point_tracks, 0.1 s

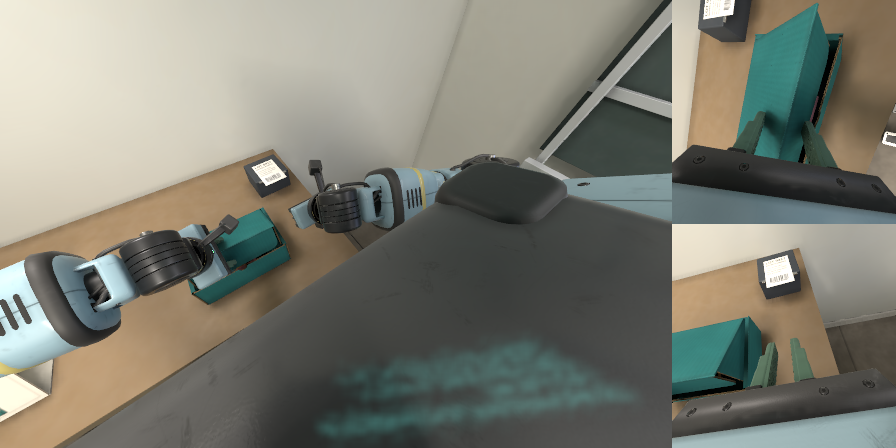R -84 -46 582, -44 -10 89, 81 -47 35, 19. L -260 66 519, -8 6 100, 50 86 -1, 51. Base. Camera 586, 0 -60 -80
0: (320.2, 207.0, 0.475)
1: (295.9, 208.6, 0.575)
2: (309.0, 201.9, 0.589)
10: (194.7, 255.6, 0.400)
11: (230.6, 264.7, 0.519)
12: (215.4, 237.9, 0.520)
base: (0.000, 0.000, 0.000)

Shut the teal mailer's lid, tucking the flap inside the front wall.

0: (320.2, 206.8, 0.475)
1: (296.2, 208.7, 0.576)
2: (309.2, 202.0, 0.589)
10: (202.9, 267.7, 0.410)
11: (233.9, 269.3, 0.532)
12: (218.7, 243.3, 0.526)
